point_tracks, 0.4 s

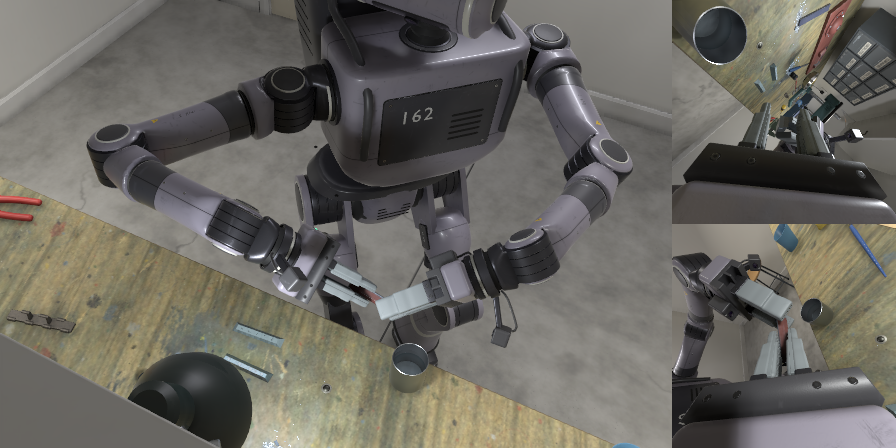R 38 97 943, 83 44 34, -48 87 3, 13. L 79 121 939, -89 37 26, -34 -15 -93, 38. Camera 935, 3 -66 -75
0: (290.6, 254.8, 0.902)
1: (366.9, 280.3, 0.943)
2: (355.7, 300.4, 0.944)
10: (468.8, 278.4, 0.907)
11: (384.4, 306.8, 0.912)
12: (394.9, 308.1, 0.966)

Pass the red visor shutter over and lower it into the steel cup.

0: (290.4, 254.6, 0.902)
1: (372.7, 269.5, 0.942)
2: (350.3, 310.3, 0.944)
10: (468.9, 278.3, 0.907)
11: (388.1, 307.1, 0.929)
12: (391.7, 307.6, 0.948)
